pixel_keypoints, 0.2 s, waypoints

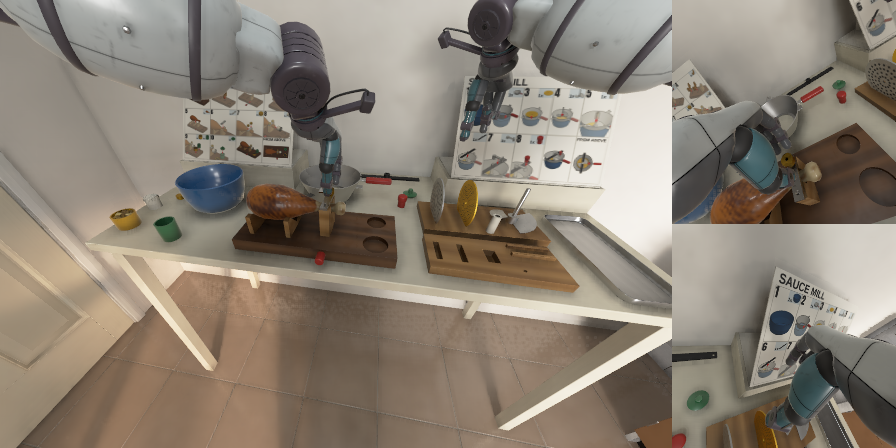R 369 -250 591, 1 81 59, 77 -38 51, 59, tips 21 4 153, 21 112 155, 9 54 93. L -16 -99 533, 1 81 59, -10 59 -80, 34, tips 21 -30 153, 34 -85 154, 9 -85 155. Base. Head 0 36. Camera 393, 0 -80 -59

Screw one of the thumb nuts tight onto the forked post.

R656277501632362505643354498t500500500i500500500m500500499 L492358504498445503489430507t500500500i500500500 B500500500 E500500
